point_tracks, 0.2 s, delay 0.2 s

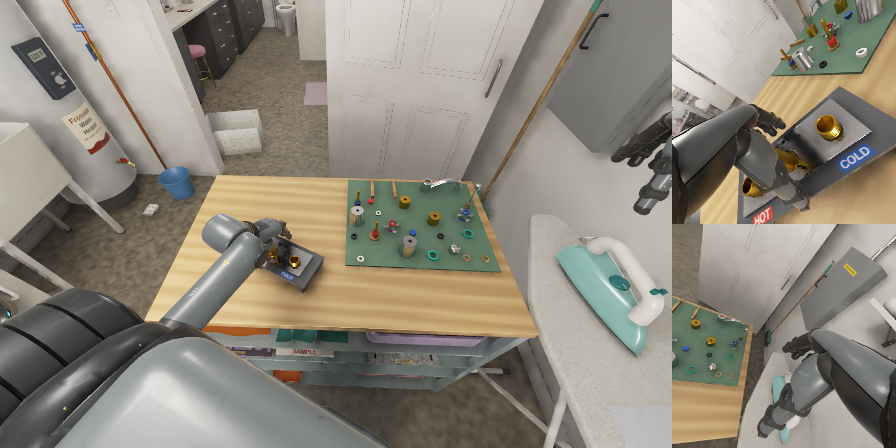R 437 -66 387, 0 65 76, 46 -68 57, 96, tips 17 -13 122, 29 106 123, 6 107 125, -18 107 121. L -176 70 758, -6 59 81, -46 70 -55, 96, tips 17 11 123, 29 -105 124, 6 -105 125, -18 -105 121. Base. Head 27 50. Camera 1563, 0 -65 -76
0: (729.5, 93.5, 0.296)
1: (644.4, 203.0, 0.354)
2: (629.1, 156.2, 0.421)
3: (0.017, -0.013, 0.122)
4: (0.029, 0.106, 0.123)
5: (0.006, 0.107, 0.125)
6: (-0.018, 0.107, 0.121)
10: (267.2, 222.7, 0.661)
11: (260.5, 263.6, 0.726)
12: (284.7, 233.0, 0.790)
13: (0.017, 0.011, 0.123)
14: (0.029, -0.105, 0.124)
15: (0.006, -0.105, 0.125)
16: (-0.018, -0.105, 0.121)
base: (0.000, 0.000, 0.000)
head: (0.474, 0.868)

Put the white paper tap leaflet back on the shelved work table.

0: (729.3, 93.4, 0.296)
1: (644.3, 202.9, 0.354)
2: (629.0, 156.1, 0.421)
10: (264.9, 215.3, 0.640)
11: (258.2, 258.1, 0.706)
12: (283.3, 227.1, 0.769)
14: (0.028, -0.105, 0.124)
